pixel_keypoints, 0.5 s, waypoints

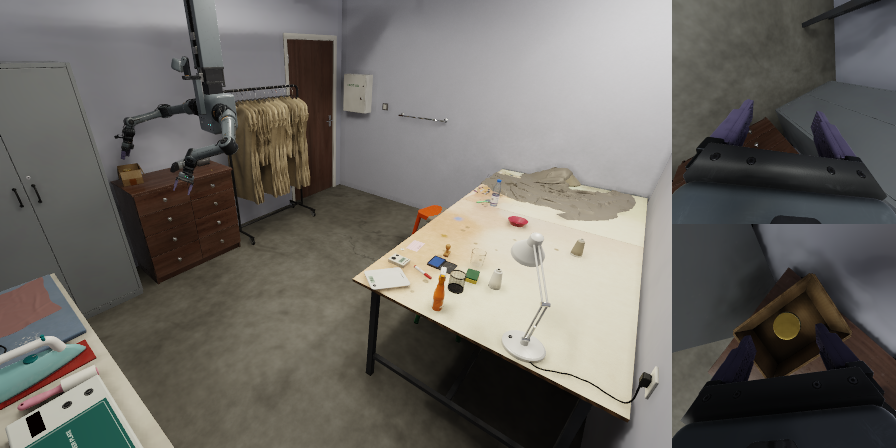R -1720 -553 2724, -38 85 37, -16 -46 88, 84. L -1060 -227 2292, -37 92 11, -84 -27 -48, 82. Base. Camera 1125, 1 -89 -46

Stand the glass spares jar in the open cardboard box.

R292375499287398499292393499 L351425500
